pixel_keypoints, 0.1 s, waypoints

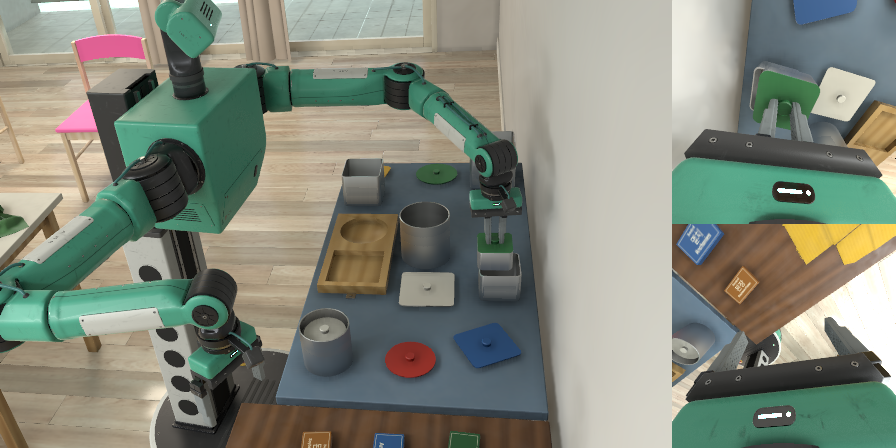R -170 287 1201, 10 83 54, -59 49 -64, 110. L 370 32 1666, 11 84 54, -99 6 11, 18. Base. Camera 1131, -9 -84 -54

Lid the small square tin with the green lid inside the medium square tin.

R385674500424717500371791500 L660450506654516505663516506
